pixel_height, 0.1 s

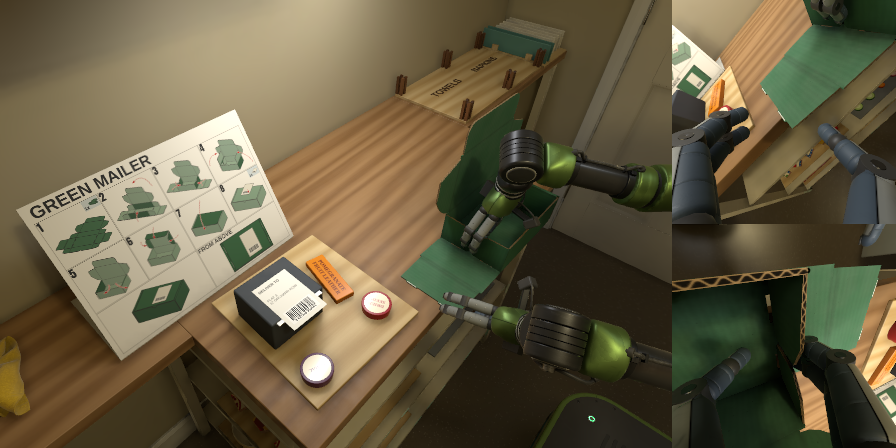R 298 684 680, -35 93 -14, -65 -34 -68, 37, tips 0 -46 145, 12 8 147, -12 9 147. L 247 689 508, -51 53 68, 79 60 13, 76, tips 0 47 146, 12 -46 146, -12 -46 146. Base. Camera 720, 1 68 73, 100 -1 0

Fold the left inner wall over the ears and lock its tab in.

R471246025497499502505t500495501i500499500m500499500 L448306016500501500501t500500500i500500499m500500500 B500500500
